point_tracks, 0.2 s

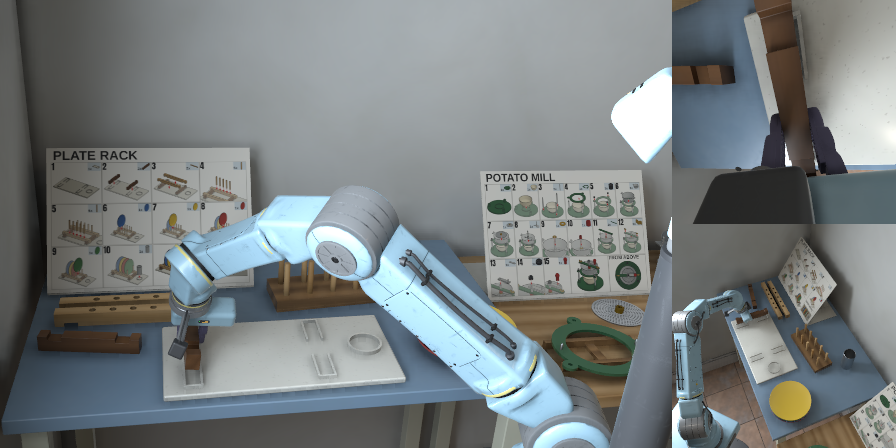R -264 194 1312, -24 70 68, 96 6 28, 23. Camera 1638, 6 -91 -40
0: (191.0, 290.7, 1.231)
1: (170.7, 334.2, 1.306)
2: (195.7, 334.7, 1.318)

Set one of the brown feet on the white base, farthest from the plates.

0: (191.2, 294.7, 1.235)
1: (177.8, 337.9, 1.313)
2: (189.4, 338.2, 1.319)
